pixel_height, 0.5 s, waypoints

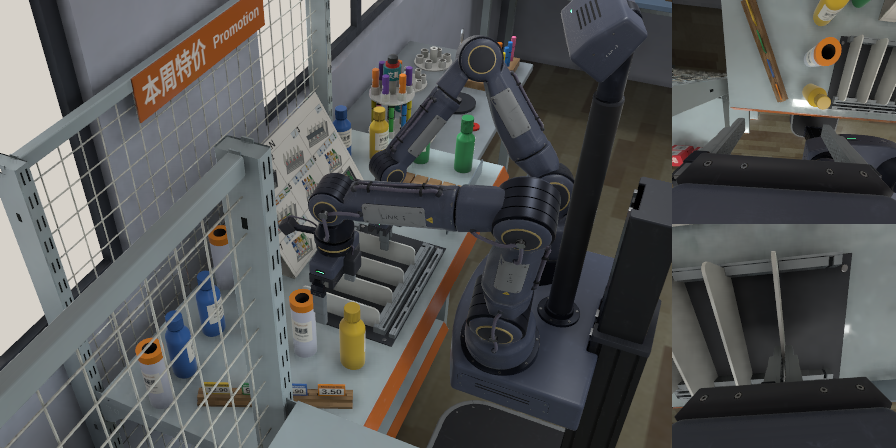R 97 1219 1402, 0 100 0, 44 0 90, 3. L -20 988 994, 0 100 0, 43 0 90, 110. Base. Camera 1278, -1 64 77, 100 2 0

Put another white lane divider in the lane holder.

R385246049500500500523 L335294291500500500500 B500500500
